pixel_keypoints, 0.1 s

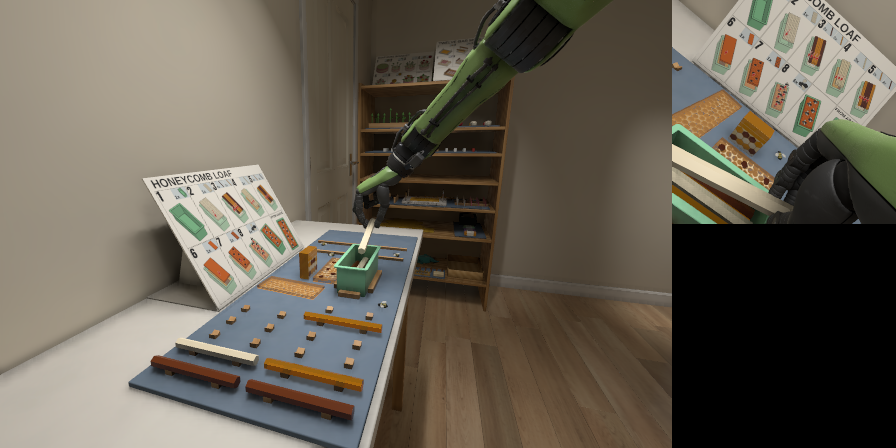R 87 -4 773, 2 95 31, -95 -7 29, 9, tips 15 35 125, 24 59 126, 6 59 125, -10 43 55. Base. Camera 330, -1 -97 -25

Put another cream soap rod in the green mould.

R534430497538503502531502499t502513496i499492497m500494497r500500500 B500500500
